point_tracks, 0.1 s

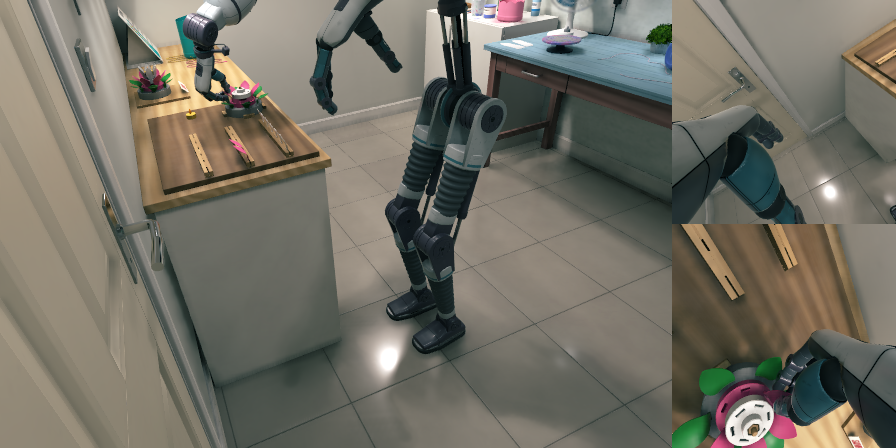R -404 -475 1644, 37 16 92, -62 77 12, 2, tips 21 46 153, 34 69 155, 9 68 154. L 45 -255 820, 34 70 62, 85 -52 12, 119, tips 22 14 152, 30 -130 154, 6 -130 154. Base. Camera 1398, -7 -83 -56
0: (202.2, 76.6, 1.534)
1: (225.1, 89.1, 1.643)
2: (221.4, 94.1, 1.646)
3: (0.021, 0.046, 0.153)
4: (0.034, 0.069, 0.155)
5: (0.009, 0.068, 0.154)
10: (337.6, 15.9, 0.745)
11: (391.9, 63.4, 0.828)
12: (327.1, 100.2, 0.811)
13: (0.022, 0.014, 0.152)
14: (0.030, -0.130, 0.154)
15: (0.006, -0.130, 0.154)
base: (0.000, 0.000, 0.000)

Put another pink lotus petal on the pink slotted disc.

0: (202.2, 76.6, 1.534)
1: (226.2, 87.6, 1.642)
2: (220.3, 95.5, 1.646)
3: (0.021, 0.040, 0.154)
4: (0.034, 0.075, 0.155)
5: (0.009, 0.075, 0.155)
